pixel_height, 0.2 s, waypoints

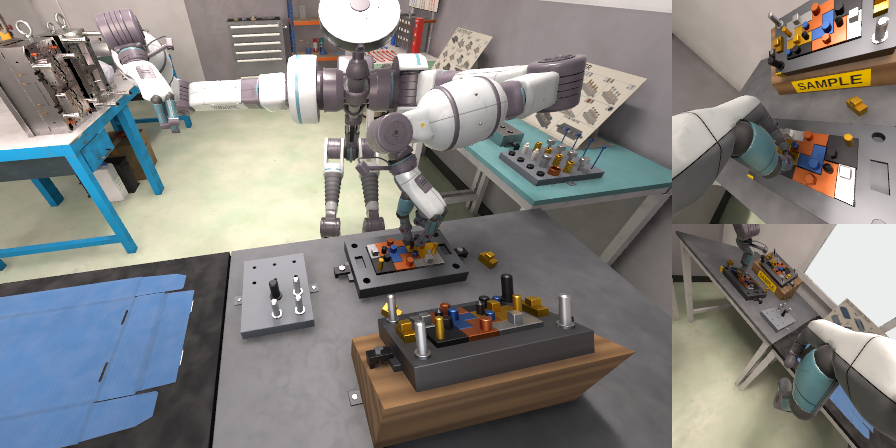R -447 326 790, 0 100 -1, 57 0 -82, 10, tips 24 37 133, 26 80 136, 9 54 93. L 185 493 536, -2 100 2, -79 -3 61, 0, tips 22 -43 153, 24 -71 155, 8 -53 81. Base. Camera 573, -1 64 77, 100 1 0

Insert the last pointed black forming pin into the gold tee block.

R172130247t500500500i500499500m500500499 L413237076500500500501t501491497i502509497m500499499 B500500500
